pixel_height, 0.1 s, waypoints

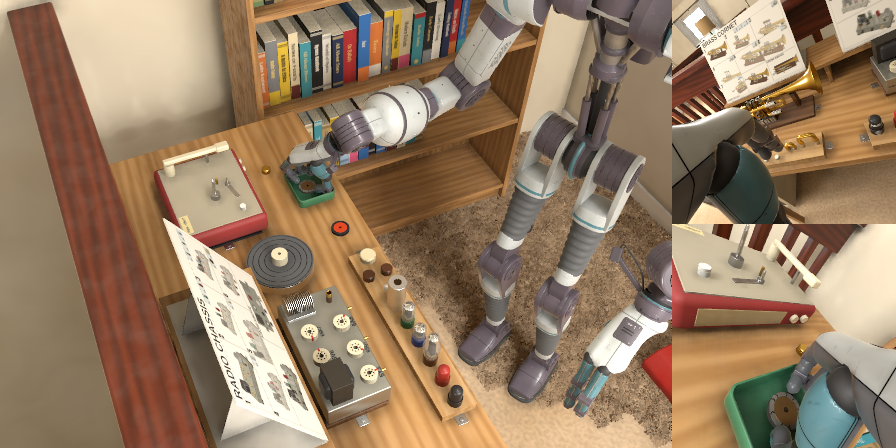R -80 1397 1362, -1 100 0, -88 -1 47, 29, tips 24 24 134, 25 91 136, 9 56 79. L 462 1192 680, 0 100 0, 68 0 73, 119, tips 21 14 152, 30 -130 154, 6 -130 154. Base. Camera 1404, 0 75 66, 100 0 0

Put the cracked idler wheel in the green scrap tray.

R307185008500500500505t499498501i499504500m500500507 L594376212500500500500 B500500500
